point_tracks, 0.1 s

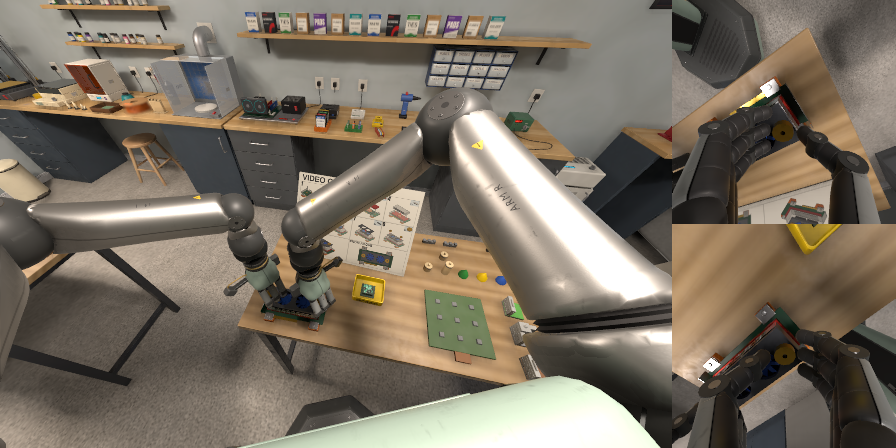R -60 219 641, 2 71 70, 66 52 -54, 31, tips 0 -25 145, 23 23 147, 0 23 147, -23 23 147. L -193 200 660, 2 71 70, -67 -51 54, 30, tips 0 24 145, 23 -22 146, 0 -23 147, -23 -22 146. Base. Head -10 46. Camera 701, 0 -69 -72
0: (309.8, 276.7, 0.557)
1: (308.7, 293.3, 0.655)
2: (319.5, 305.7, 0.628)
3: (0.000, -0.025, 0.145)
4: (0.023, 0.023, 0.147)
5: (0.000, 0.023, 0.147)
6: (-0.023, 0.023, 0.147)
10: (258.8, 267.6, 0.576)
11: (265.1, 285.2, 0.673)
12: (273.8, 296.7, 0.647)
13: (0.000, 0.024, 0.145)
14: (0.023, -0.022, 0.146)
15: (0.000, -0.023, 0.147)
16: (-0.023, -0.022, 0.146)
base: (0.000, 0.000, 0.000)
head: (-0.174, 0.804)

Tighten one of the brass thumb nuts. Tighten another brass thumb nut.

0: (309.3, 277.5, 0.555)
1: (306.1, 296.9, 0.647)
2: (322.2, 302.4, 0.634)
3: (0.000, -0.026, 0.145)
6: (-0.023, 0.022, 0.147)
10: (258.2, 268.4, 0.574)
11: (262.2, 288.6, 0.666)
12: (276.7, 293.7, 0.653)
13: (0.000, 0.025, 0.144)
15: (0.000, -0.024, 0.147)
